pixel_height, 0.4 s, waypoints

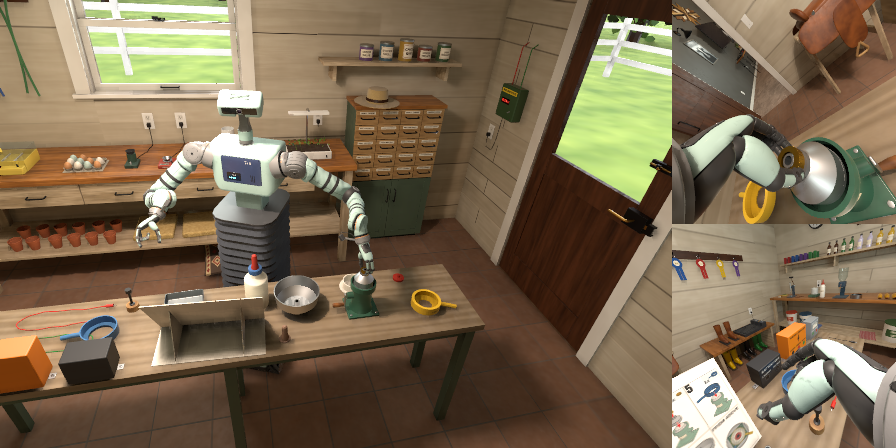R -682 934 1256, 38 63 -68, -87 0 -49, 37, tips 13 5 105, 13 73 106, 5 37 62. L 177 1051 1288, 1 100 1, -50 0 87, 28, tips 14 -19 104, 17 -59 105, 3 -59 105. Base. Camera 1274, 3 54 84, 100 -5 0

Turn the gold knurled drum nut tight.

R149242340500500500501t500500500i500500500m500500500 L364268224500594502485t498483495i500511497m501507498 B500500500
